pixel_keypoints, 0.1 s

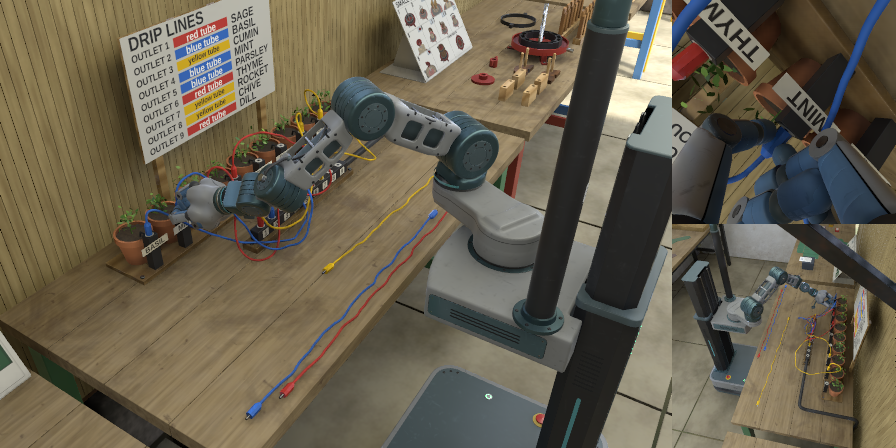R -354 -32 1430, -75 10 65, -52 51 -68, 3, tips 0 -23 160, -17 0 123, 0 0 148, 23 0 94. Base. Camera 916, -1 -82 -58

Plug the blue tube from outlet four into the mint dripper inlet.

R375472502345479501340485505t500518492i494500490m500486489r501500505 B500500500
